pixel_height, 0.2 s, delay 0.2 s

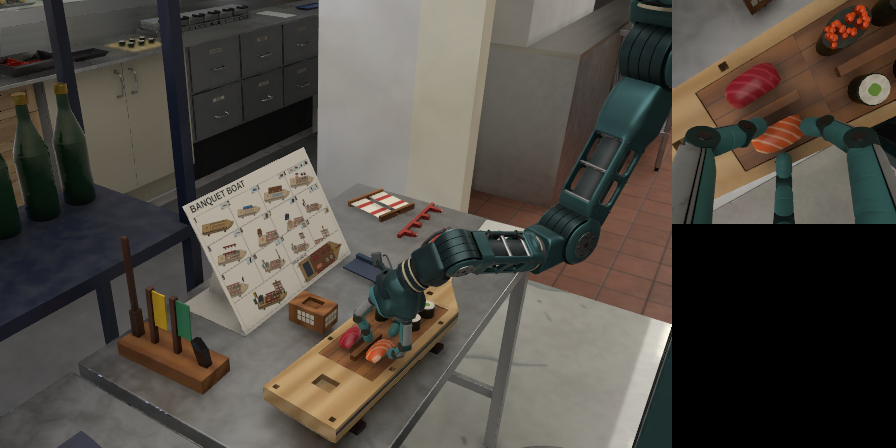R 108 727 939, -13 97 18, 98 15 -9, 41, tips 0 -29 152, 25 14 152, -25 15 152. Base. Camera 831, 1 46 89, 100 -2 0

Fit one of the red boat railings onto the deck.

R384337106500500500499t500501500i500500500m500500500 B500500500
